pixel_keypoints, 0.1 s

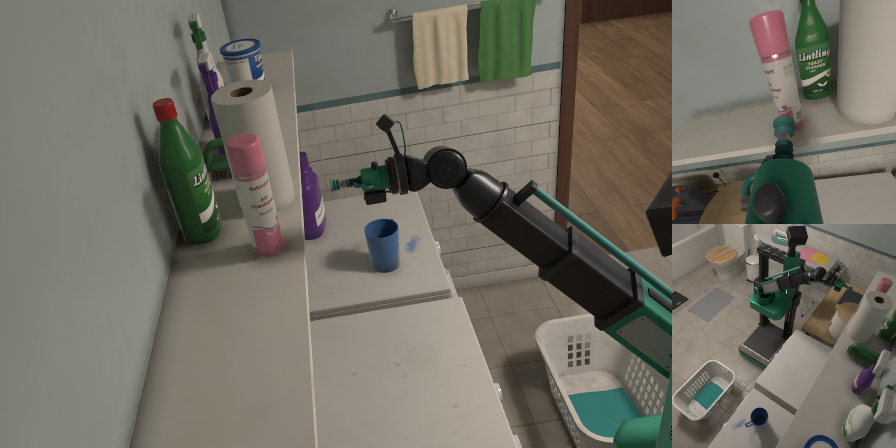R -9 -64 1088, -99 16 1, -8 -55 83, 40. Camera 2101, -15 -82 -55

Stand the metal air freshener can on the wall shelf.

R579420499
